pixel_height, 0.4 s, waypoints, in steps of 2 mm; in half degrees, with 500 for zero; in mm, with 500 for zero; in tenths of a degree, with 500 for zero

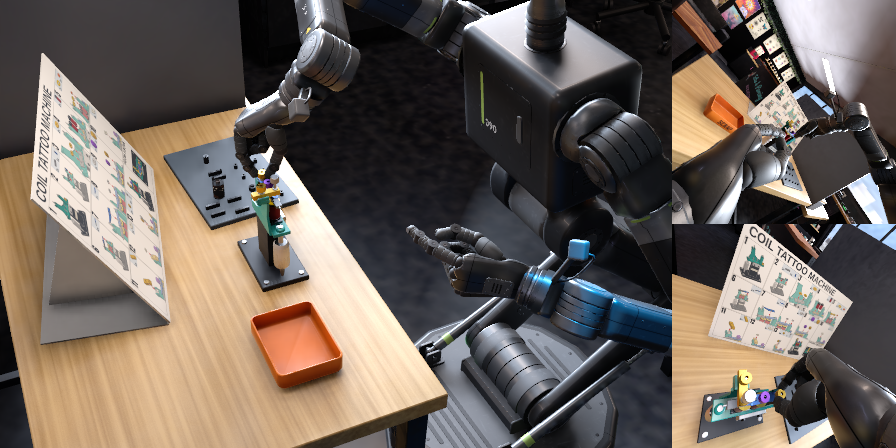R -114 781 1122, 0 100 -1, -98 1 21, 1, tips 14 36 124, 16 59 125, 7 45 62, -10 43 56, -22 42 50. L 168 802 1008, -42 -14 90, 90 2 43, 0, tips 33 -78 95, 29 -110 121, 6 -40 64, -10 -38 59, -22 -38 54. Base. Camera 1798, 0 62 78, 100 0 0

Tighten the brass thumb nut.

R261170509501522500502t500499500i500502500m500499500r500499500l500500500 L448226498500500500500t500500501i500500500m500500500r500501500l500500500 B500500500
